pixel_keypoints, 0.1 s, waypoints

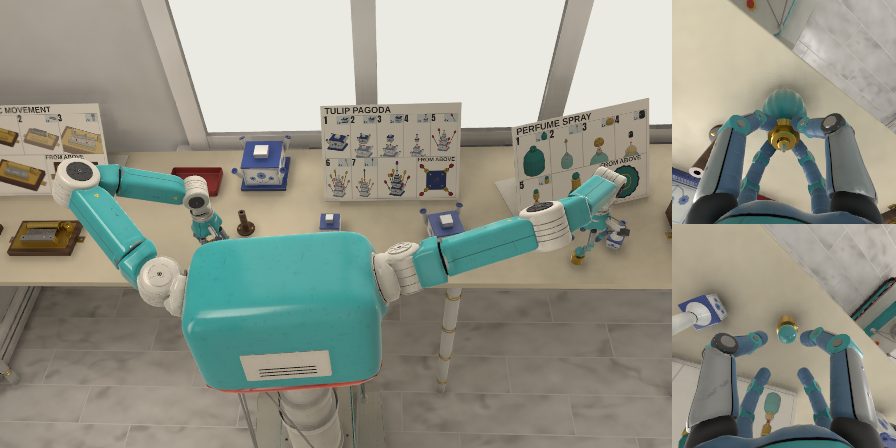R 677 37 1661, 6 63 77, -99 -7 13, 51, tips 0 -32 123, 32 0 123, 0 32 123, -32 0 123. L -350 57 1750, 8 64 76, -23 76 -61, 25, tips 0 19 121, 20 0 121, 0 -19 121, -19 0 121. Base. Camera 1431, -7 -65 -76

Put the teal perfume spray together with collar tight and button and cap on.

R758475501760519500730516501i501500500m500501500r499500500 L368490504376538505380526501t500471480i460500466m500539468r539500466 B500500500
